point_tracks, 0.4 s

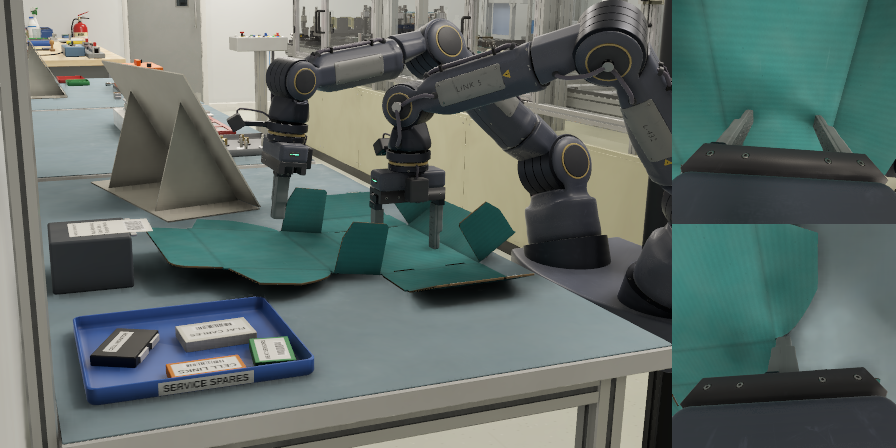R -98 -21 1490, -12 97 21, -34 -24 91, 0. L 113 31 1416, 0 97 25, 94 -8 33, 87. Base. Camera 397, 0 -97 -25
0: (284.6, 140.1, 1.465)
1: (278.7, 211.7, 1.481)
2: (275.4, 209.1, 1.499)
10: (407.1, 169.0, 1.386)
11: (435.6, 239.5, 1.434)
12: (374.4, 245.4, 1.399)
base: (0.000, 0.000, 0.000)

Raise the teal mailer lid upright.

0: (308.2, 115.1, 1.469)
1: (301.7, 186.9, 1.484)
2: (298.0, 184.5, 1.502)
10: (407.5, 175.0, 1.388)
11: (436.0, 245.2, 1.436)
12: (374.7, 251.4, 1.400)
